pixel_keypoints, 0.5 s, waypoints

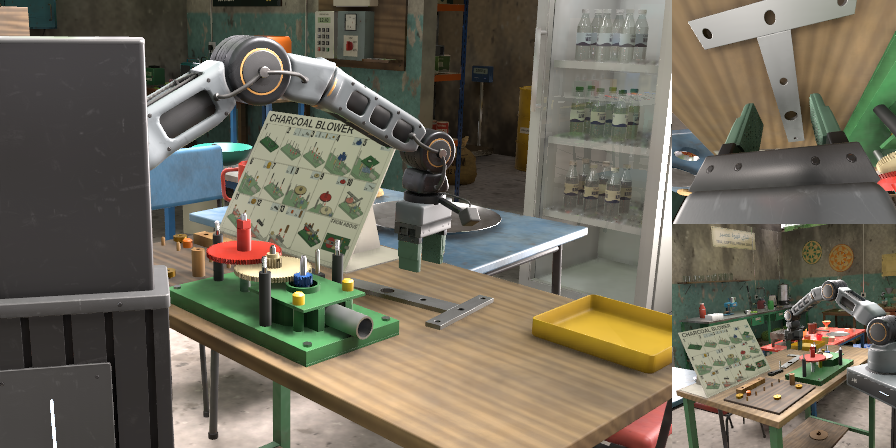R 145 60 1415, -3 97 24, -63 17 -76, 60. Base. Camera 474, 1 -97 -24

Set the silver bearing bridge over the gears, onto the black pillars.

R585505512594597511569614512 B500500500
